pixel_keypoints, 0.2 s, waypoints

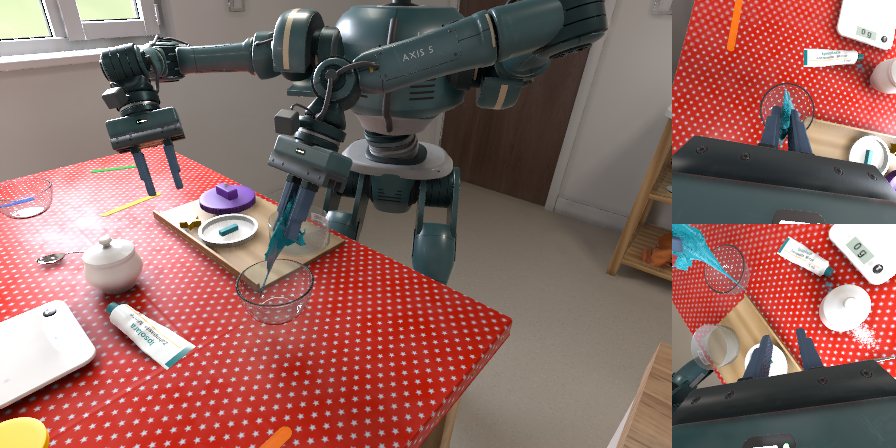R -293 -66 701, 28 96 7, -93 29 -23, 34. L -70 5 580, -34 93 11, -73 -34 59, 12. Base. Camera 1196, 0 -87 -50

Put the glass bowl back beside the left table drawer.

R311354446357449452325467440 L478383500444499498457509502 B500500500
